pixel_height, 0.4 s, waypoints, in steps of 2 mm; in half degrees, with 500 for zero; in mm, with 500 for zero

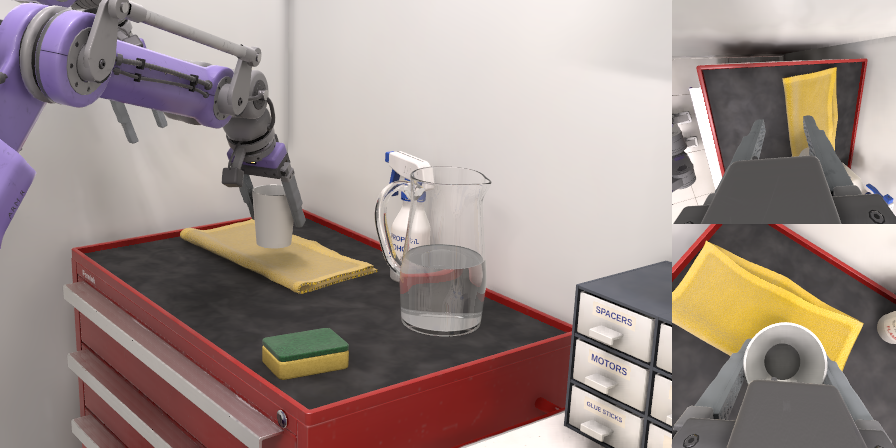R -83 469 1588, 21 87 44, 90 0 -44, 66. L -295 349 1660, 27 94 21, 74 -34 58, 45. Camera 1350, 0 29 96, 100 -2 0

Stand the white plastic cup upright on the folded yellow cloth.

R281219427501496500497 L145126500
